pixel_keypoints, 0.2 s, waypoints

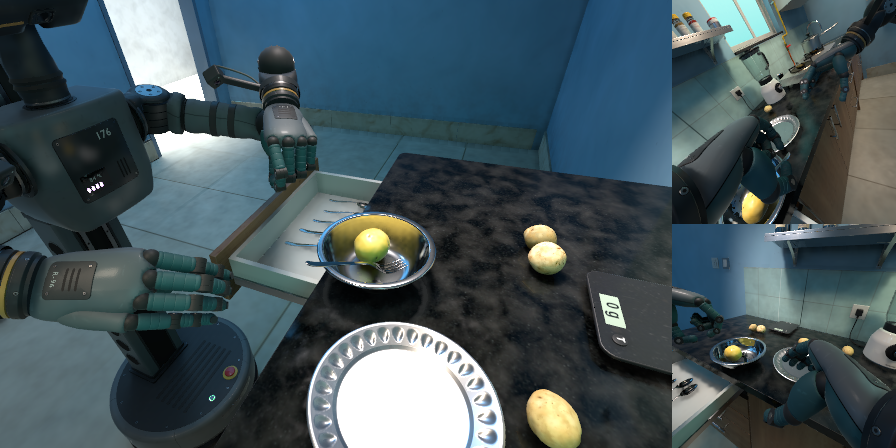R -169 70 403, 43 29 85, 90 -16 -40, 78, tips 15 0 124, 21 93 125, 4 94 126, -12 94 122, -28 95 107. L -90 -49 535, -4 96 28, -31 -28 91, 10, tips 17 -29 106, 18 -64 108, 7 -44 74, -10 -40 66, -22 -39 60. Camera 571, -5 -80 -59

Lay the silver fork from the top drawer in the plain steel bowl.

done
